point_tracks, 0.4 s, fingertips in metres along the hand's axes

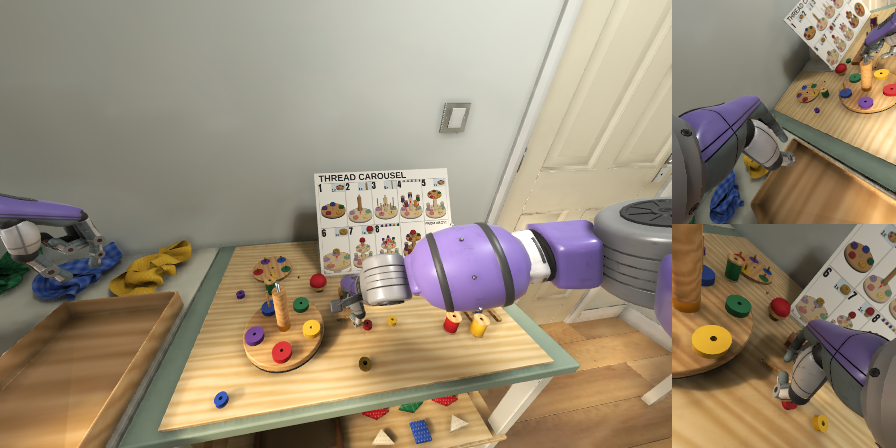R 37 212 528, 1 88 48, -27 -46 85, 8, tips 17 31 106, 18 64 108, 7 43 75, -10 40 66. L -404 67 351, 0 88 48, -37 45 -82, 10, tips 15 -29 125, 15 -64 125, 6 -44 74, -10 -40 66. Base. Head -8 29. Camera 459, 0 -88 -48
0: (352.2, 273.7, 0.471)
1: (352.6, 317.8, 0.516)
2: (348.7, 308.3, 0.540)
3 thumb: (0.017, 0.031, 0.106)
4 index: (0.018, 0.064, 0.108)
5 middle: (0.007, 0.043, 0.075)
6 ring: (-0.010, 0.040, 0.066)
10: (27.4, 193.5, 0.294)
11: (64.7, 271.5, 0.339)
12: (89.6, 260.0, 0.364)
13 thumb: (0.015, -0.029, 0.125)
14 index: (0.015, -0.064, 0.125)
15 middle: (0.006, -0.044, 0.074)
16 ring: (-0.010, -0.040, 0.066)
base: (0.000, 0.000, 0.000)
head: (-0.148, 0.500)

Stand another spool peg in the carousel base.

0: (354.3, 279.2, 0.480)
1: (354.4, 321.9, 0.526)
2: (350.7, 312.4, 0.550)
10: (27.1, 193.3, 0.294)
11: (64.3, 271.4, 0.339)
12: (89.6, 259.7, 0.364)
14 index: (0.015, -0.065, 0.125)
